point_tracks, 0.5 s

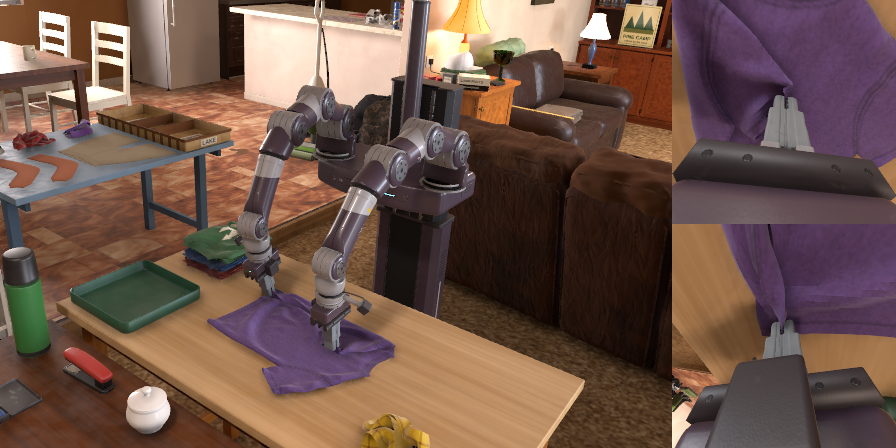R -186 181 1764, 12 79 60, -58 54 -61, 3. L -10 285 1540, 2 88 48, -60 39 -70, 3. Base. Camera 1711, 5 -91 -40
0: (259.2, 255.5, 1.692)
1: (270.0, 286.3, 1.771)
2: (264.5, 291.4, 1.757)
10: (329.4, 300.9, 1.483)
11: (327.8, 344.5, 1.532)
12: (333.5, 339.5, 1.548)
base: (0.000, 0.000, 0.000)

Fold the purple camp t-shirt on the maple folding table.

0: (261.1, 254.4, 1.695)
1: (273.8, 283.8, 1.780)
2: (260.6, 295.0, 1.744)
10: (330.3, 300.8, 1.485)
11: (323.3, 348.6, 1.520)
12: (337.3, 337.1, 1.559)
